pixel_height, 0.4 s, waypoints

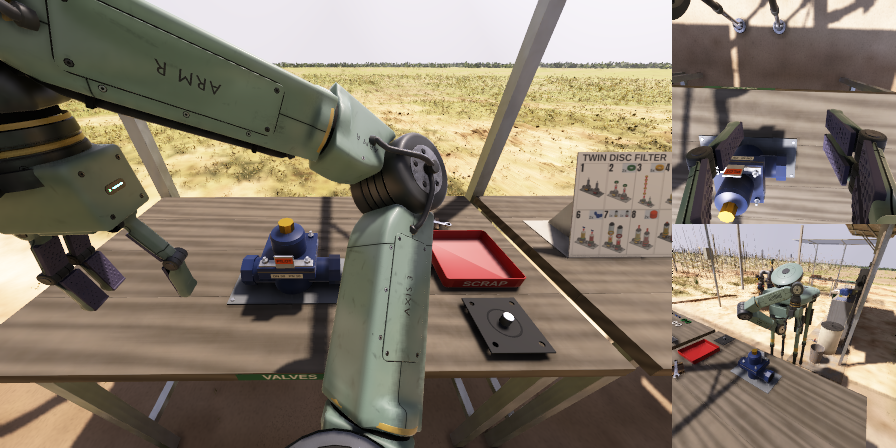R -217 201 165, 2 100 2, -100 2 -3, 81. Base. Camera 464, 0 58 81, 100 0 0

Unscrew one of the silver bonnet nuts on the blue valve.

R202254239498503502442 B500500500
